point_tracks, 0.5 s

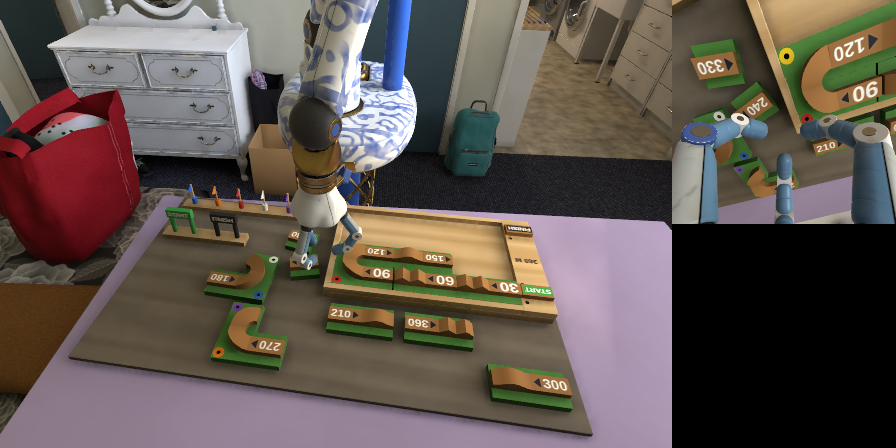R -28 52 726, 0 77 64, 52 54 -66, 40, tips 0 -28 133, 24 14 133, -24 14 133. Base. Camera 594, 0 -76 -65
0: (317.3, 198.2, 0.650)
1: (311.5, 242.7, 0.746)
2: (327.9, 262.3, 0.707)
3: (0.000, -0.028, 0.133)
4: (0.024, 0.014, 0.133)
5: (-0.024, 0.014, 0.133)
base: (0.000, 0.000, 0.000)

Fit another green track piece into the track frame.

0: (248.3, 215.9, 0.662)
1: (245.6, 259.8, 0.753)
2: (268.5, 274.2, 0.726)
3: (0.000, -0.029, 0.133)
